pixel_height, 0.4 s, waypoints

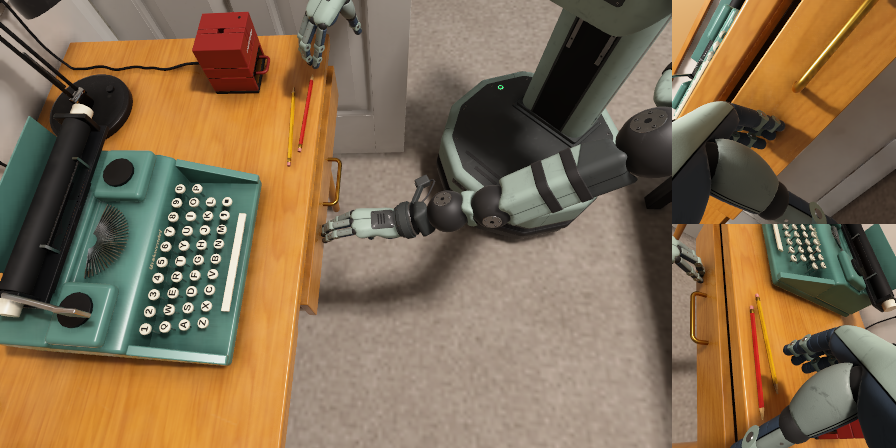R -65 540 559, 0 100 0, -76 0 -65, 81, tips 13 -10 103, 18 89 104, 3 90 105, -11 90 102. L -65 761 301, -54 84 -2, 84 54 2, 81, tips 13 10 103, 18 -89 104, 3 -91 105, -11 -90 102. Camera 771, -11 92 39, 99 12 0

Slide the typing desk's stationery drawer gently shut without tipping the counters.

R334045230500500500500 L331231012501499498500t500500500i500486493m499500500
